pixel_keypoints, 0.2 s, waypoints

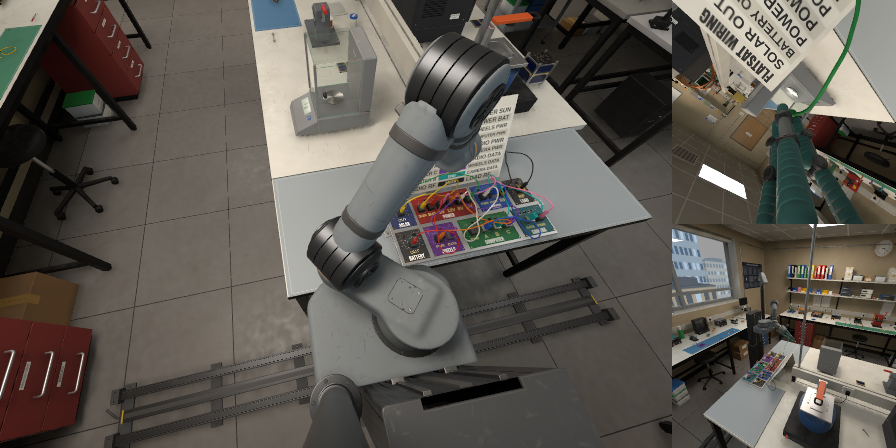R 197 -302 774, -13 -52 85, 8 85 53, 15. Base. Camera 1711, 0 -46 -89

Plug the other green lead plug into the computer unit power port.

R604373473583357488582371480
